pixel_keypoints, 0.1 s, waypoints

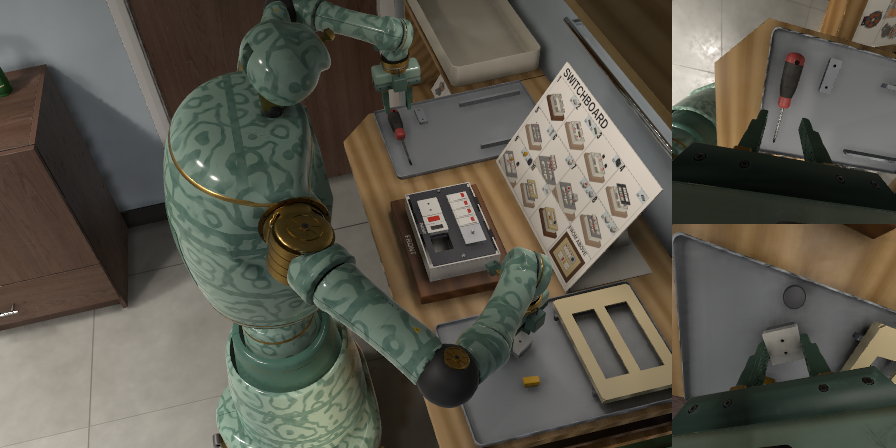R 354 222 1382, 11 66 74, 74 -55 39, 44. L 156 -298 1778, 11 66 74, 98 -21 4, 44. Base. Camera 1242, -11 -67 -74

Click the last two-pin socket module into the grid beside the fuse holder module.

R683611497670677498687652495 L558264500573319500548327500 B500500500
